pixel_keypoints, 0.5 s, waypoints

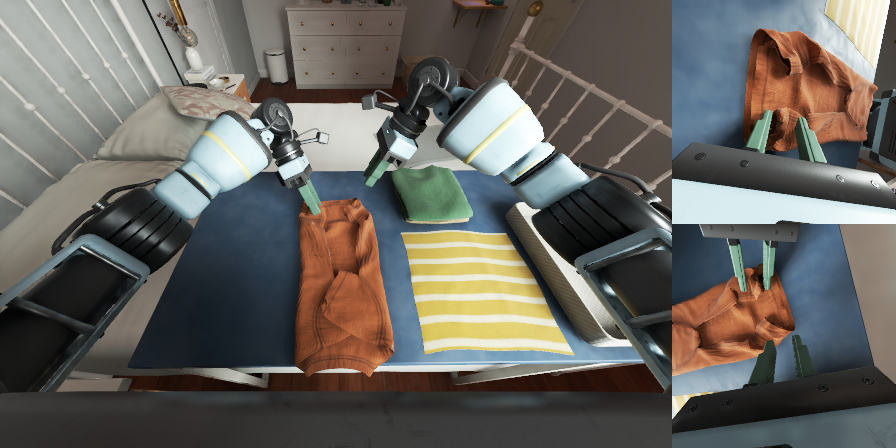R 79 -110 522, -43 62 65, 1 -72 70, 24. L -49 -43 544, 42 84 36, 0 39 -92, 34. Base. Head 0 52. Camera 1230, 0 -62 -78

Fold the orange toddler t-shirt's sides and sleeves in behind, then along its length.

R564359500 L455403507478476511480467499 B500500500
